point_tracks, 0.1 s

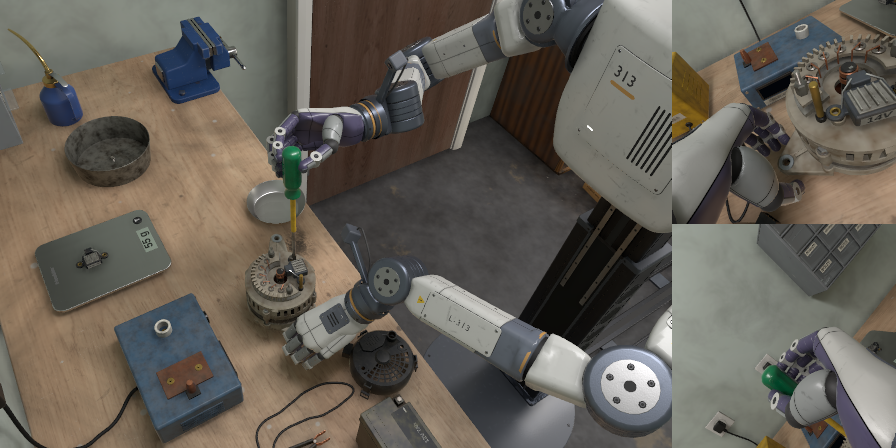R -58 -87 789, -33 74 -59, -94 -33 11, 19, tips 17 33 123, 22 68 125, 4 67 124, -13 66 123, -28 64 109. L -44 189 963, -20 42 88, 86 -36 37, 44, tips 15 -17 124, 21 -76 125, 4 -76 125, -12 -76 122, -28 -79 109. Base. Camera 914, 6 -64 -77
0: (322.8, 108.1, 0.860)
1: (306.6, 165.6, 0.787)
2: (280.7, 156.9, 0.792)
3: (0.017, 0.033, 0.123)
4: (0.022, 0.068, 0.125)
5: (0.004, 0.067, 0.124)
6: (-0.013, 0.066, 0.123)
7: (-0.028, 0.064, 0.109)
10: (322.0, 313.9, 0.857)
11: (325.5, 325.5, 0.974)
12: (292.6, 341.9, 0.951)
13: (0.015, -0.017, 0.124)
14: (0.021, -0.076, 0.125)
15: (0.004, -0.076, 0.125)
16: (-0.012, -0.076, 0.122)
17: (-0.028, -0.079, 0.109)
base: (0.000, 0.000, 0.000)

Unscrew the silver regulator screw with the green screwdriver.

0: (304.6, 104.0, 0.864)
1: (301.2, 161.7, 0.791)
2: (284.0, 158.9, 0.790)
3: (0.017, 0.058, 0.112)
4: (0.021, 0.054, 0.121)
5: (0.004, 0.058, 0.121)
6: (-0.012, 0.060, 0.122)
10: (321.8, 314.0, 0.856)
11: (325.2, 325.6, 0.974)
12: (292.6, 341.9, 0.951)
15: (0.004, -0.077, 0.125)
16: (-0.012, -0.077, 0.122)
